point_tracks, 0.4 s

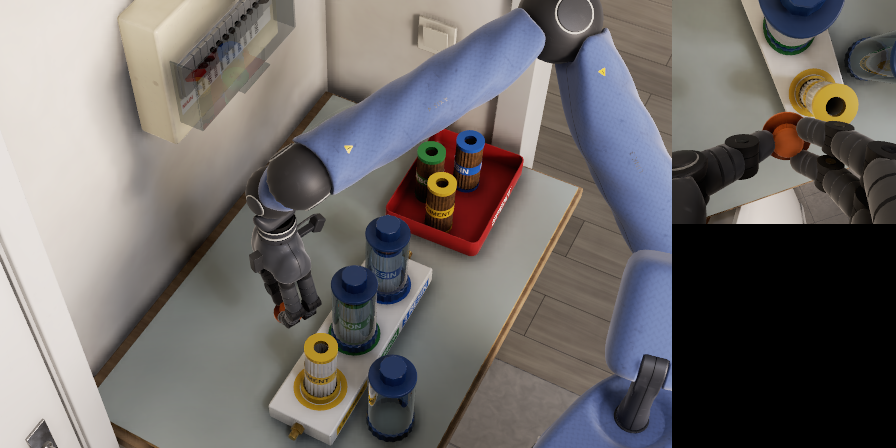R -81 127 1673, 3 66 75, 59 59 -54, 14, tips 0 -19 176, 15 20 178, -15 17 177. Camera 2472, -1 -63 -77
0: (279.2, 254.8, 1.582)
1: (278.7, 295.3, 1.682)
2: (290.9, 308.8, 1.663)
3: (0.000, -0.019, 0.176)
4: (0.015, 0.020, 0.178)
5: (-0.015, 0.017, 0.177)

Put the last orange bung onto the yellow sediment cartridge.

0: (305.7, 279.5, 1.557)
1: (306.2, 322.6, 1.652)
2: (316.0, 328.9, 1.643)
3: (0.000, 0.006, 0.164)
4: (0.015, -0.001, 0.170)
5: (-0.015, -0.001, 0.170)
